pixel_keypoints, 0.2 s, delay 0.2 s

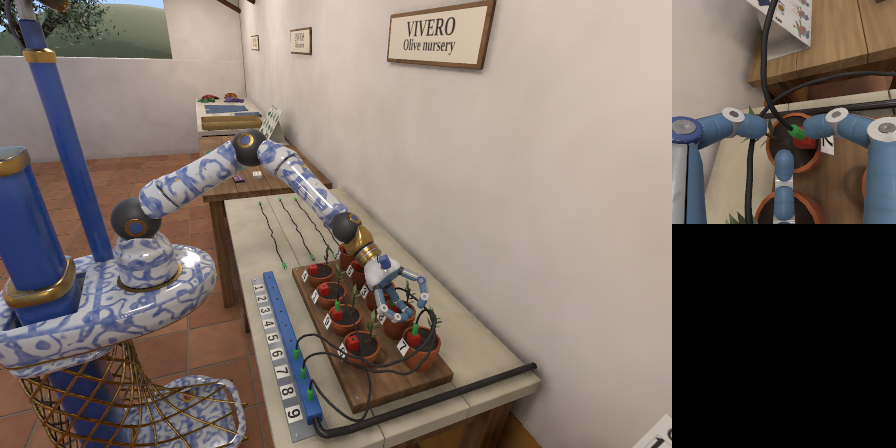R 170 197 761, 57 75 -32, -69 66 31, 33, tips 0 -25 133, 22 14 133, -19 11 133. Base. Camera 680, 3 -89 -45

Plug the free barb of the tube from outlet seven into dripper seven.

R532523526568579523551596523t500501500i498498500m498501500 B500500500
